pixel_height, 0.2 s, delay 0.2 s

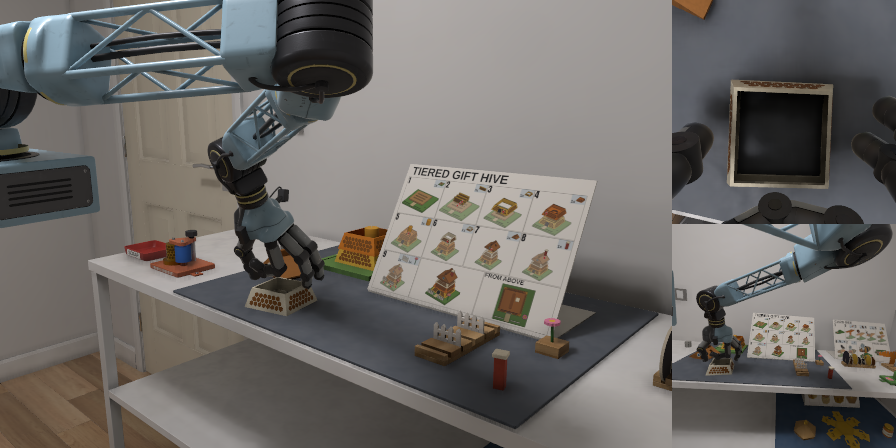R -122 373 1217, 22 93 30, 84 -2 -54, 108, tips 0 -67 176, 30 75 178, 0 64 178, -30 -25 119. Camera 443, 0 22 98, 100 2 0

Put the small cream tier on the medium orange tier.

R279283049500500500501t500500500i500500500m500500500r500500501
